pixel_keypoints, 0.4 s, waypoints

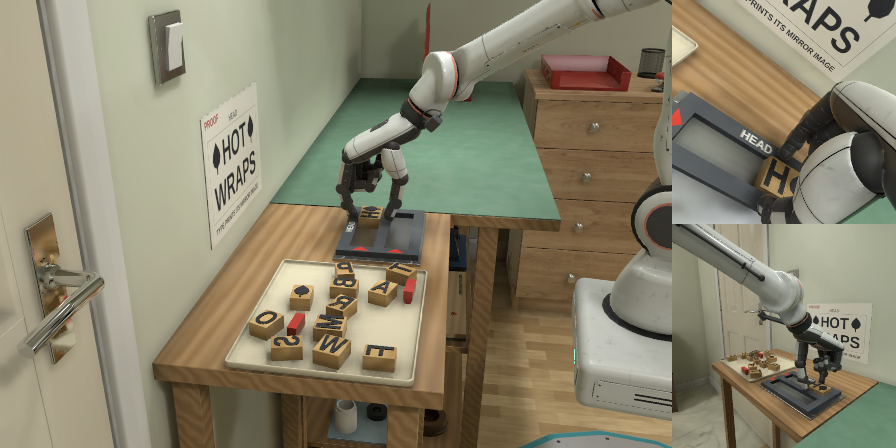R 67 -28 1283, 2 91 41, -98 -7 19, 30, tips 22 31 177, 21 103 178, 9 62 101, -15 58 90, -31 56 80. Base. Camera 1320, -1 -92 -39

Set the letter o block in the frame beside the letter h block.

R534372493t500501500i500499500m500500504r500499504l500500503 B500500500
